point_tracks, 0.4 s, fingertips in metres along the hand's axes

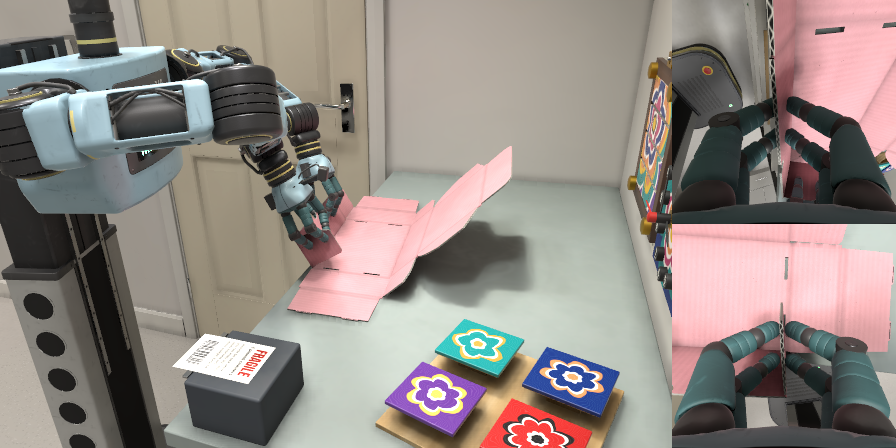R -36 30 1046, 48 85 23, -24 38 -89, 3, tips 19 -11 128, 19 9 127, -19 8 128, -19 -12 130. L -23 -23 1210, 27 96 10, 88 -20 -42, 0, tips 19 8 129, 19 -6 129, -19 -7 130, -19 7 129. Base. Camera 517, -5 -91 -40
0: (286.2, 185.5, 1.019)
1: (318.2, 235.8, 1.056)
2: (315.0, 240.5, 1.036)
3 thumb: (0.019, -0.011, 0.128)
4 index: (0.019, 0.009, 0.127)
5 middle: (-0.019, 0.008, 0.128)
6 ring: (-0.019, -0.012, 0.130)
10: (310.8, 161.7, 1.198)
11: (329.0, 211.8, 1.206)
12: (321.3, 213.7, 1.214)
13 thumb: (0.019, 0.008, 0.129)
14 index: (0.019, -0.006, 0.129)
15 middle: (-0.019, -0.007, 0.130)
16 ring: (-0.019, 0.007, 0.129)
base: (0.000, 0.000, 0.000)

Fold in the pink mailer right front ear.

0: (288.6, 185.0, 1.014)
1: (319.8, 237.1, 1.050)
2: (306.4, 246.1, 1.020)
3 thumb: (0.019, -0.021, 0.130)
4 index: (0.019, 0.019, 0.130)
5 middle: (-0.019, 0.021, 0.130)
6 ring: (-0.019, -0.021, 0.131)
10: (310.7, 161.7, 1.198)
11: (328.8, 211.9, 1.206)
12: (320.9, 213.8, 1.214)
13 thumb: (0.019, -0.001, 0.125)
14 index: (0.019, 0.013, 0.118)
15 middle: (-0.019, 0.016, 0.115)
16 ring: (-0.019, -0.011, 0.120)
